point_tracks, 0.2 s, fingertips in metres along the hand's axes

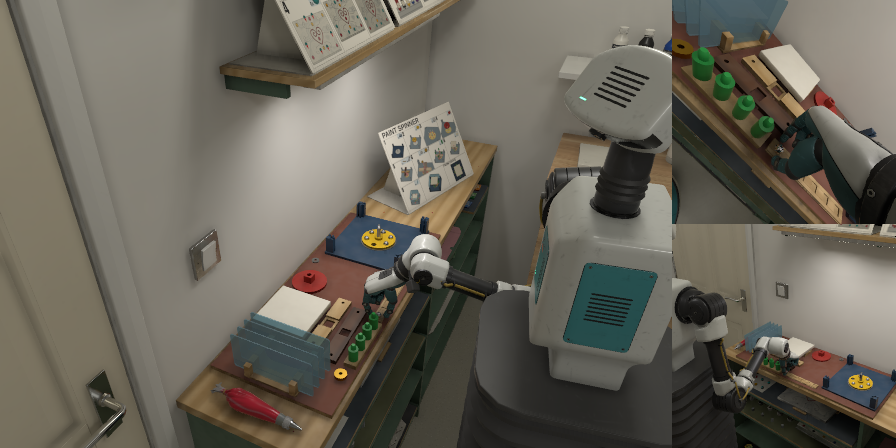R 111 230 1381, 1 84 54, -98 -10 18, 13, tips 15 27 125, 15 67 126, 6 44 74, -10 40 66, -21 39 60. Base. Camera 970, -1 -84 -54
0: (379.1, 274.9, 1.316)
1: (383.9, 312.2, 1.377)
2: (371.2, 310.5, 1.384)
3 thumb: (0.015, 0.027, 0.125)
4 index: (0.015, 0.067, 0.126)
5 middle: (0.006, 0.044, 0.074)
6 ring: (-0.010, 0.040, 0.066)
7 little: (-0.021, 0.039, 0.060)
base: (0.000, 0.000, 0.000)

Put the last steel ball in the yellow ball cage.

0: (379.1, 274.9, 1.316)
1: (382.2, 311.9, 1.378)
2: (372.8, 310.6, 1.383)
3 thumb: (0.015, 0.033, 0.125)
4 index: (0.015, 0.061, 0.126)
